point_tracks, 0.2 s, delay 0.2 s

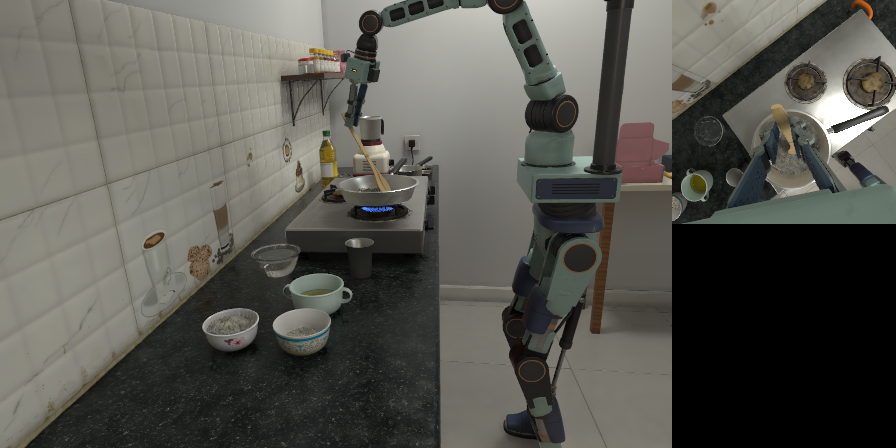R 51 -321 1441, -18 87 47, 56 -31 77, 20. Base. Camera 501, -6 -95 -29
0: (359.3, 79.5, 1.384)
1: (348.0, 119.7, 1.425)
2: (355.0, 118.0, 1.456)
base: (0.000, 0.000, 0.000)

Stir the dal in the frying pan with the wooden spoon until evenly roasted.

0: (359.1, 78.2, 1.407)
1: (350.2, 115.8, 1.472)
2: (353.9, 114.3, 1.486)
